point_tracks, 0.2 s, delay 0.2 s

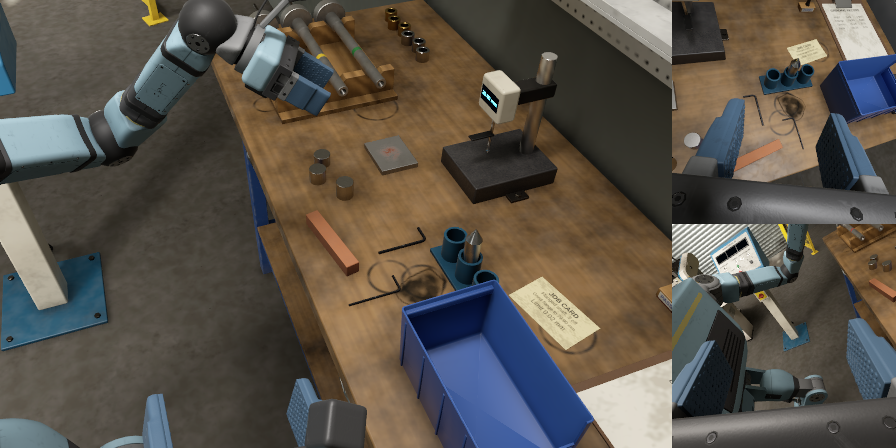R -72 135 436, -35 -55 76, 90 1 43, 94. L -25 -193 888, 85 43 30, -6 64 -77, 60. Camera 816, -1 -71 -70
0: (280.4, 586.8, 0.345)
1: (147.1, 427.1, 0.412)
2: (306.7, 406.5, 0.460)
10: (242.0, 44.3, 0.853)
11: (315.3, 101.5, 0.858)
12: (319.7, 74.8, 0.919)

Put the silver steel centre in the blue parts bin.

0: (280.1, 586.9, 0.345)
1: (146.7, 427.2, 0.411)
2: (306.4, 406.5, 0.460)
10: (315.6, 68.8, 0.834)
11: (382.4, 134.9, 0.855)
12: (379.6, 104.9, 0.915)
